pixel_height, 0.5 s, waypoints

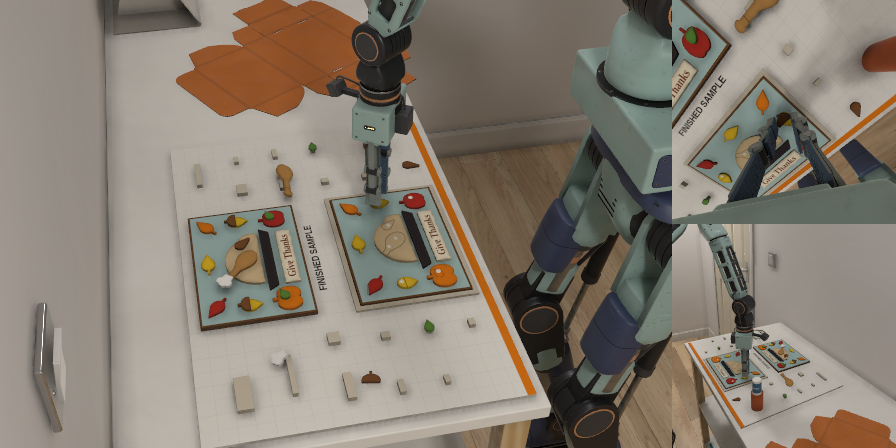R 62 966 1188, 0 100 0, 34 0 94, 24. Base. Camera 1018, 0 66 75, 100 1 0

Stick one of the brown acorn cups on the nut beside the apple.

R376192040500501500515 B500500500
